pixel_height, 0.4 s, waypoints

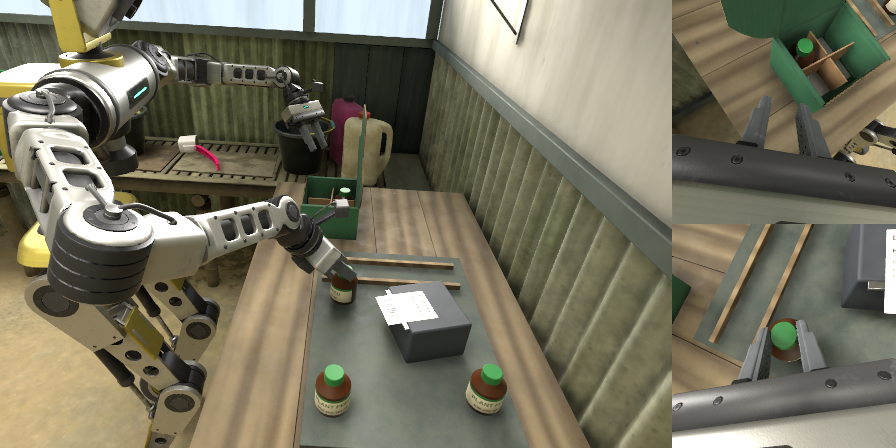R 43 500 655, 57 74 35, 52 0 -85, 28. L -28 429 1123, 46 74 -49, -72 0 -69, 29. Base. Camera 581, 3 52 85, 100 -5 0

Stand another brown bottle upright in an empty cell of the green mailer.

R343252109500503500494 B500500500
